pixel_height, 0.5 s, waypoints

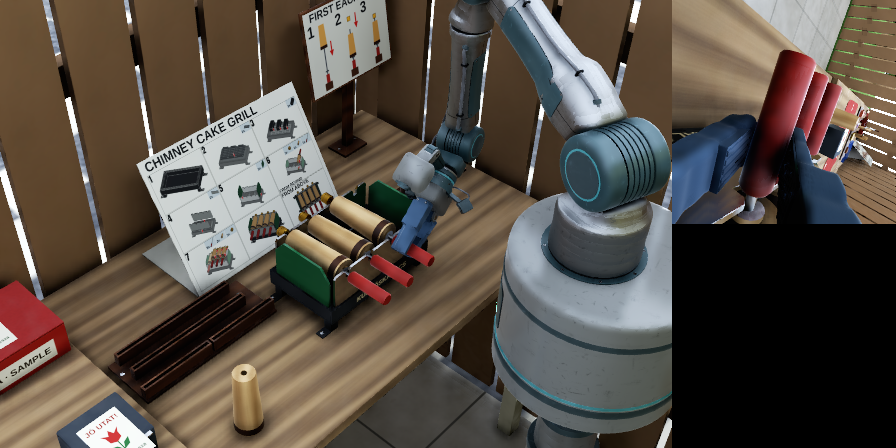R 126 1180 1317, -48 53 -70, -34 -85 -41, 22. Base. Camera 1325, 0 65 76, 100 0 0

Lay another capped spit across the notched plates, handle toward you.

R401250135503500498478 B500500500
